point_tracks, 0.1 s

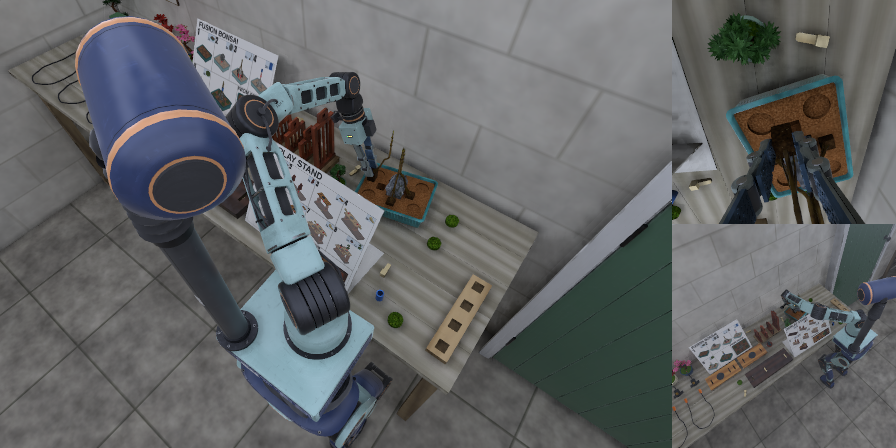R 107 -178 1196, 31 66 68, 45 -73 51, 25. Base. Camera 1026, -1 -57 -82
0: (359.0, 134.3, 1.114)
1: (366.3, 170.6, 1.185)
2: (372.1, 161.2, 1.208)
base: (0.000, 0.000, 0.000)

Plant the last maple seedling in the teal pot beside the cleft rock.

0: (362.7, 140.0, 1.127)
1: (371.6, 172.5, 1.206)
2: (374.0, 167.9, 1.217)
